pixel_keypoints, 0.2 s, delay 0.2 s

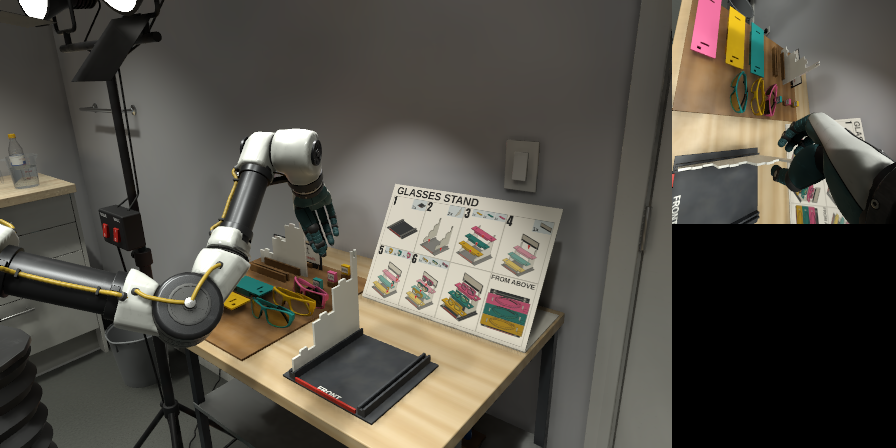R -32 47 988, 33 92 20, -17 -15 97, 29, tips 14 25 124, 21 69 125, 4 69 125, -13 70 121, -28 71 109. Base. Camera 582, -5 -95 -31

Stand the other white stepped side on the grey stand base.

R461449498485538495480530501t500500500i500500500m500500500r501500500l500500500 B506501524
